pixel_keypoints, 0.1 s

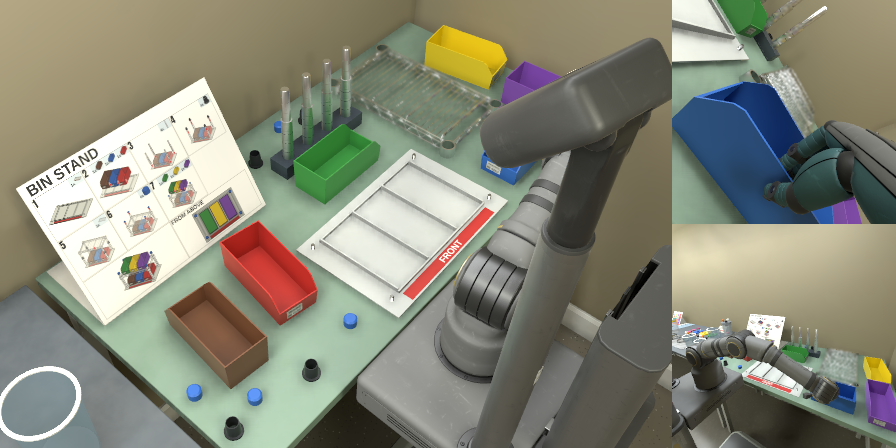R 458 -181 1627, -4 42 91, -77 -59 24, 0, tips 13 32 105, 19 43 105, 3 44 105. Base. Camera 1146, 1 -67 -74

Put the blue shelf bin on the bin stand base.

R719332499t505535478i496476486m501489493 B500500500
